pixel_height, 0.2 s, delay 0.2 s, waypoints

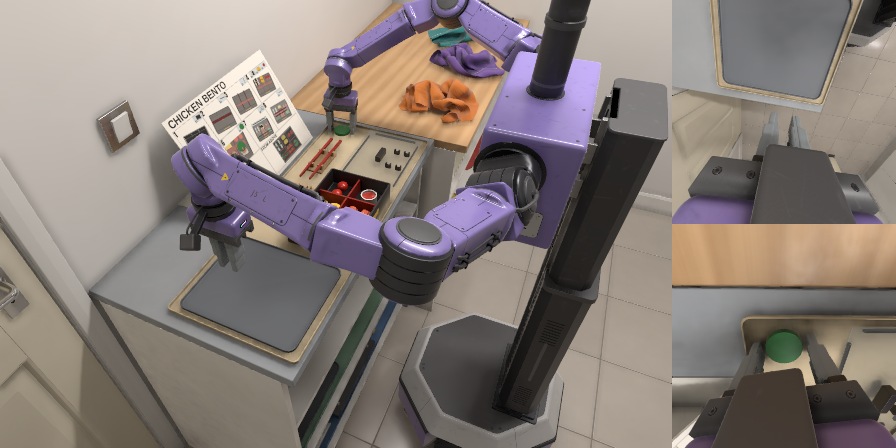R -17 832 1304, 0 100 0, 97 0 -26, 61. L -214 635 581, 0 100 0, 90 0 -44, 18. Base. Camera 850, -3 69 72, 100 4 0

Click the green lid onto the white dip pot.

R341127019500500501480 L230259215 B500500500
